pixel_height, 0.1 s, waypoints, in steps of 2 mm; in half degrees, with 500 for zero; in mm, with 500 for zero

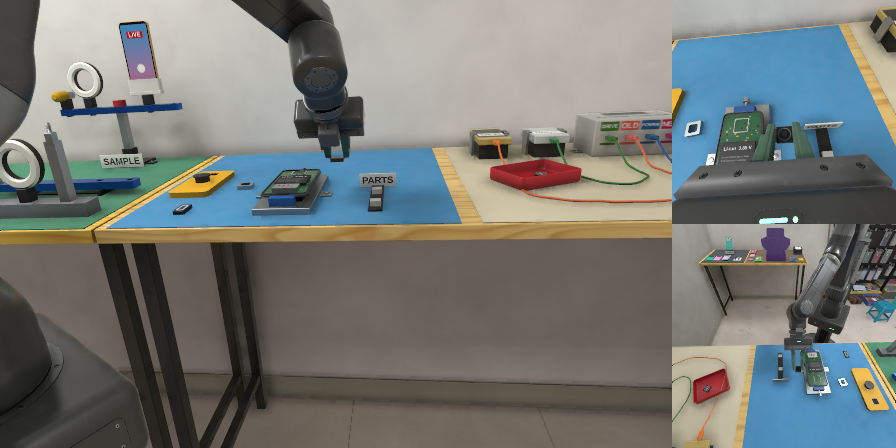R -8 159 821, 8 70 71, 99 0 -11, 23. Camera 1100, -2 35 94, 100 6 0

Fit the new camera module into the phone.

R306149469501500501496
